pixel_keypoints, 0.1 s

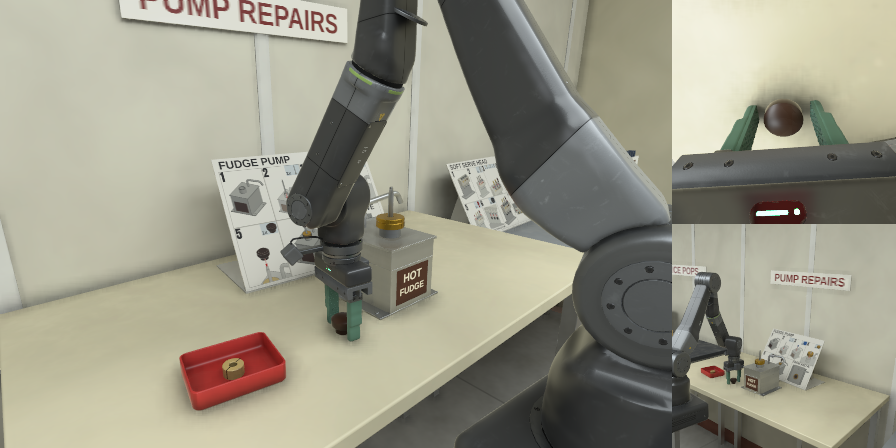R 12 172 696, 2 96 28, -50 -23 83, 58. Base. Camera 373, -1 -96 -28

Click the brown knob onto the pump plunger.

R505550498512654524500640476 B500500500
